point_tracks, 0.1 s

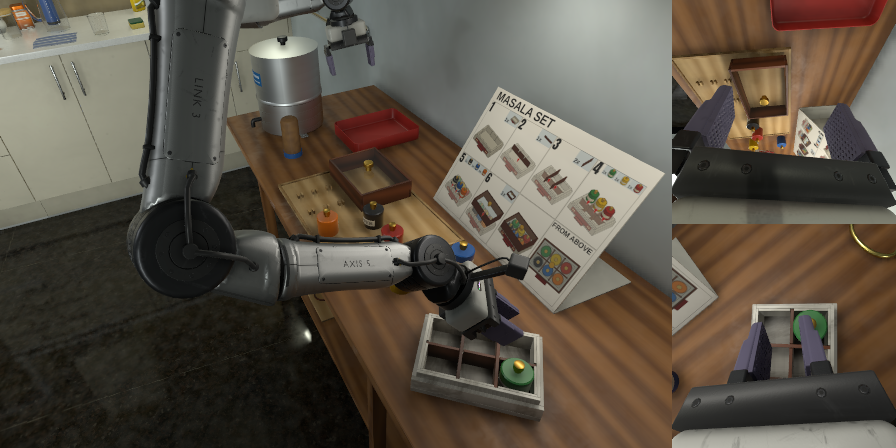R 256 150 703, 79 54 28, -15 61 -77, 31. L 41 -417 1223, 20 83 52, 97 -26 5, 94. Base. Camera 689, -6 -79 -61
0: (447.1, 282.4, 0.670)
1: (502.8, 310.0, 0.723)
2: (507.2, 336.6, 0.683)
10: (342.1, 15.1, 1.161)
11: (371.6, 58.6, 1.226)
12: (329.7, 69.0, 1.221)
base: (0.000, 0.000, 0.000)

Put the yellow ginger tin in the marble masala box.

0: (423.0, 260.8, 0.696)
1: (477.0, 285.9, 0.754)
2: (482.2, 311.0, 0.712)
10: (342.2, 15.1, 1.160)
11: (371.7, 58.6, 1.226)
12: (329.8, 69.0, 1.220)
